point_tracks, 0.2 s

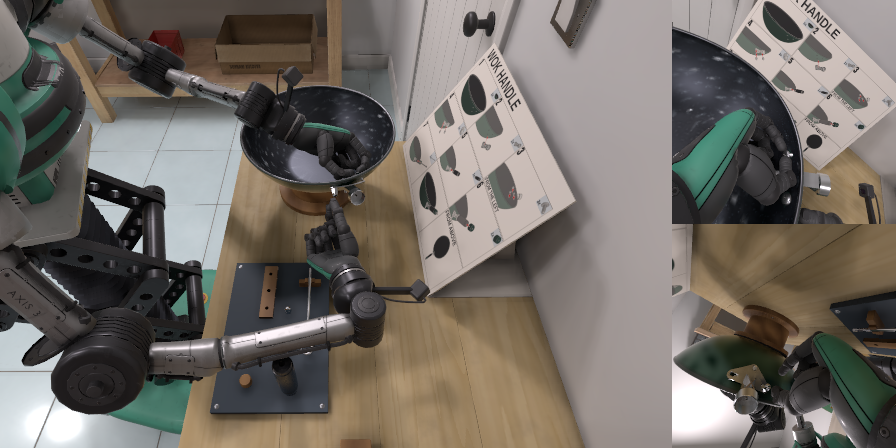R -7 -26 698, -19 -96 22, -27 26 93, 8, tips 15 30 124, 16 63 125, 6 44 75, -10 40 66, -21 39 59. L 41 -84 716, 51 85 -14, -73 34 -60, 2, tips 18 -34 107, 19 -57 108, 6 -44 68, -10 -40 61, -21 -40 55. Base. Camera 646, -1 -62 -78
0: (344.2, 275.2, 0.672)
1: (333.2, 205.7, 0.685)
2: (329.1, 210.5, 0.711)
3: (0.015, 0.030, 0.124)
4: (0.016, 0.063, 0.125)
5: (0.006, 0.044, 0.075)
6: (-0.010, 0.040, 0.066)
7: (-0.021, 0.039, 0.059)
10: (324.0, 122.9, 0.733)
11: (353.3, 178.5, 0.710)
12: (361.5, 175.3, 0.723)
13: (0.018, -0.034, 0.107)
14: (0.019, -0.057, 0.108)
15: (0.006, -0.044, 0.068)
16: (-0.010, -0.040, 0.061)
17: (-0.021, -0.040, 0.055)
base: (0.000, 0.000, 0.000)

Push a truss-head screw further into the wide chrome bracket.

3: (0.015, 0.031, 0.124)
4: (0.015, 0.063, 0.125)
10: (324.1, 122.7, 0.733)
11: (353.7, 178.1, 0.710)
12: (361.4, 175.1, 0.722)
13: (0.018, -0.037, 0.105)
14: (0.020, -0.052, 0.106)
15: (0.006, -0.044, 0.065)
16: (-0.010, -0.041, 0.058)
17: (-0.021, -0.041, 0.053)
